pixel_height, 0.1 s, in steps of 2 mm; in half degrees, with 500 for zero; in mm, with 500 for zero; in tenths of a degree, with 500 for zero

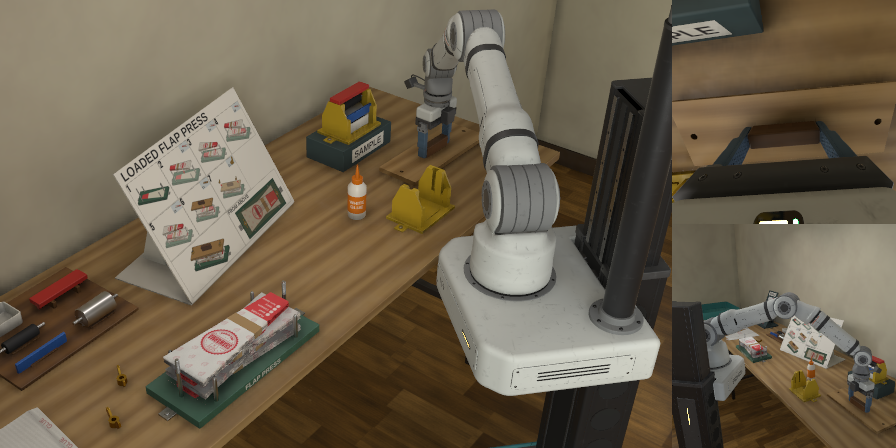R 250 1112 1969, 0 100 0, 65 0 76, 90. Base. Camera 1943, 0 57 82, 100 0 0

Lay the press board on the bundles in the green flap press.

R434130436500500500490 B500500500
